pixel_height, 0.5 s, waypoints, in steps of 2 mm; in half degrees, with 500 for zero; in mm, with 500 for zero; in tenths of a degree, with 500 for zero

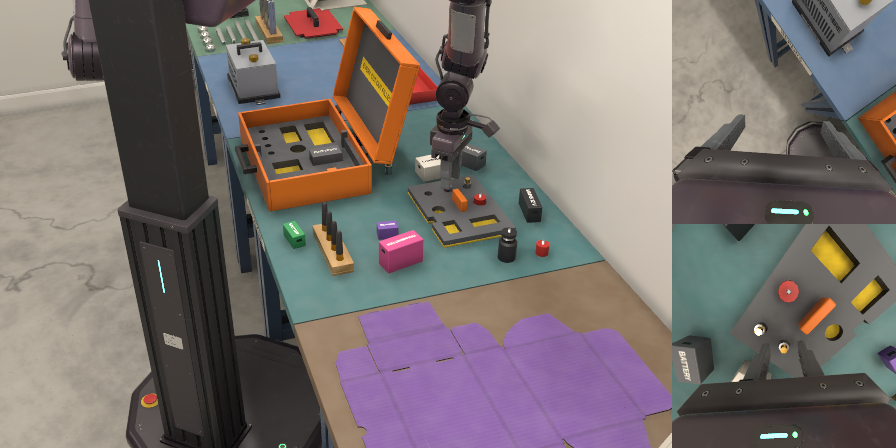R 219 967 1573, 0 100 0, -50 0 -87, 39. L -473 847 1944, 14 94 31, 91 0 -42, 110. Base. Camera 1817, -2 57 82, 100 3 0

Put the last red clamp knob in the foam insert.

R479186435500500500503 L153064485 B500500500
